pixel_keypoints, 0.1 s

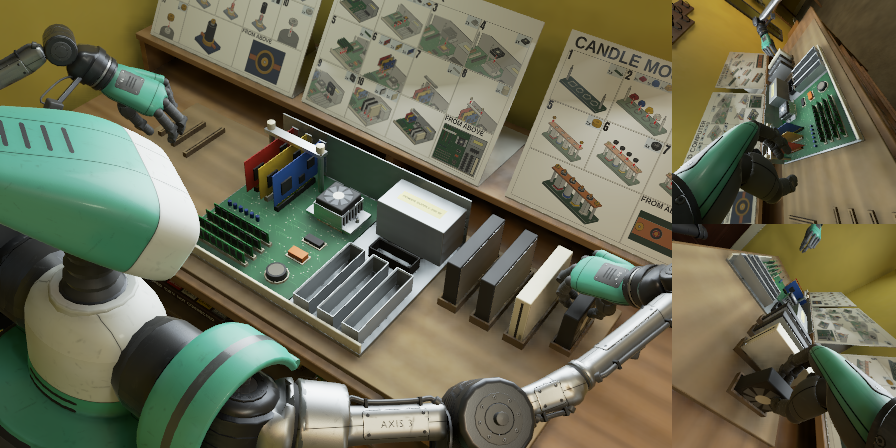R 382 125 1252, 8 43 90, -78 -54 33, 22, tips 15 27 125, 24 65 126, 6 65 126, -10 40 66, -22 39 59. L -303 -160 1388, 15 45 88, -96 -16 25, 30, tips 14 -24 124, 24 -69 125, 7 -70 125, -10 -40 66, -21 -39 60. Base. Camera 1026, 0 -74 -68

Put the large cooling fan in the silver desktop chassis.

R759576500750626502736612498t501515495i499493497m500493496r500500497l501501498 L299298500311358500339364500t500500500i500500500r500500500l500500500 B500500500
